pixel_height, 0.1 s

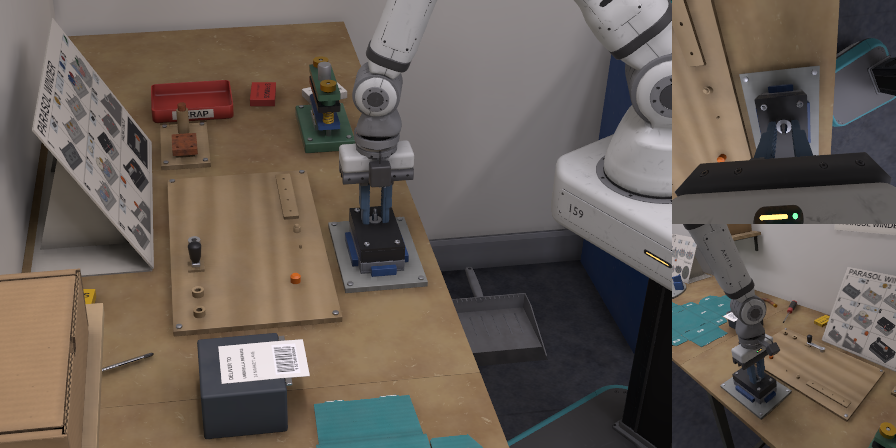R 66 962 1515, 0 100 0, 99 -1 13, 20. Base. Camera 1020, 0 54 84, 100 0 0

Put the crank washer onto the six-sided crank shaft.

R374214058500500500515 B500500500
